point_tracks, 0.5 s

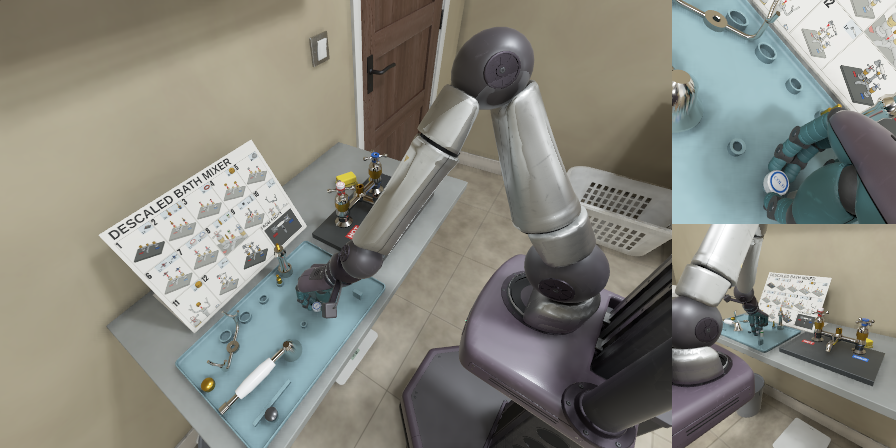R -45 195 746, 9 70 71, -93 -20 32, 16, tips 15 31 124, 24 62 126, 6 61 125, -10 40 62, -20 39 56. Base. Camera 1504, -9 -70 -71
0: (308.8, 275.0, 0.662)
1: (322.9, 306.3, 0.741)
2: (309.4, 302.1, 0.752)
3: (0.015, 0.031, 0.124)
4: (0.024, 0.062, 0.126)
5: (0.006, 0.061, 0.125)
6: (-0.010, 0.040, 0.062)
7: (-0.020, 0.039, 0.056)
base: (0.000, 0.000, 0.000)

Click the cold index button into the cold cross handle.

0: (314.6, 237.0, 0.644)
1: (325.5, 272.4, 0.726)
2: (317.4, 270.2, 0.732)
3: (0.017, 0.045, 0.120)
4: (0.023, 0.055, 0.124)
5: (0.006, 0.056, 0.123)
6: (-0.009, 0.040, 0.058)
7: (-0.020, 0.040, 0.053)
